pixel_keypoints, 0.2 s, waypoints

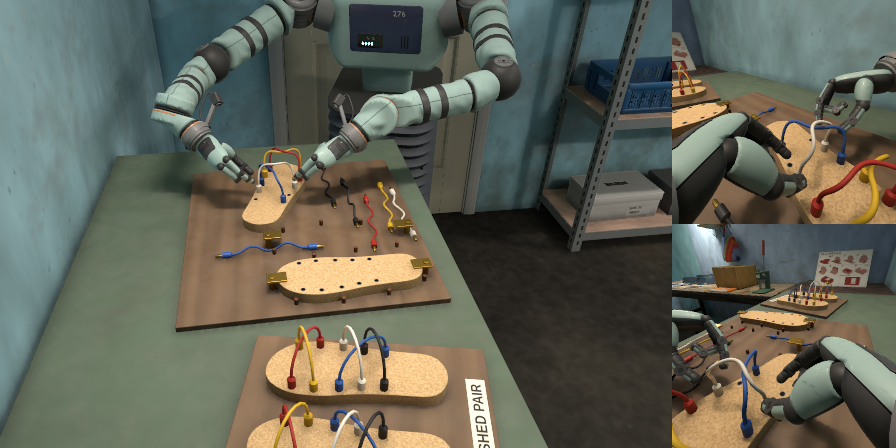R -176 -99 1149, 72 49 49, 20 53 -83, 13, tips 13 21 105, 13 57 105, 6 36 62. L -73 -105 1165, -70 46 55, 34 -47 81, 13, tips 13 -22 105, 13 -57 105, 5 -37 62. Base. Camera 632, 0 -83 -56

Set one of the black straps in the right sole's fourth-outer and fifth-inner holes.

R358358487405407486406416490t500500500i500500500m500500500 L505371490471418493466426498t500500500i500501500m500500500 B500500500
